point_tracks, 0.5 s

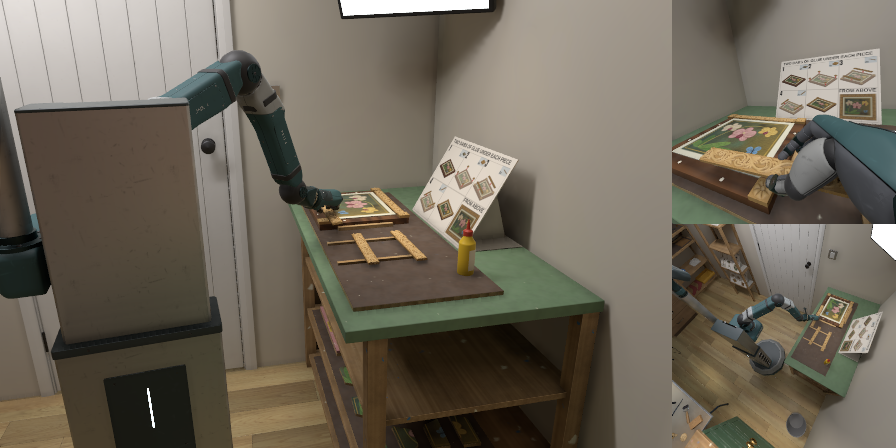R -27 -48 1606, -8 38 92, 97 -20 16, 14, tips 15 26 124, 15 66 126, 7 45 63. Base. Camera 562, -1 -95 -32
0: (329.0, 190.8, 1.495)
1: (321.2, 208.6, 1.603)
2: (331.7, 206.5, 1.609)
3: (0.015, 0.026, 0.124)
4: (0.015, 0.066, 0.126)
5: (0.007, 0.045, 0.063)
base: (0.000, 0.000, 0.000)

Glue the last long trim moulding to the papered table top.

0: (329.0, 190.7, 1.495)
1: (323.3, 208.1, 1.604)
2: (329.6, 206.8, 1.607)
3: (0.016, 0.042, 0.120)
4: (0.017, 0.050, 0.121)
5: (0.007, 0.044, 0.063)
base: (0.139, -0.001, -0.010)
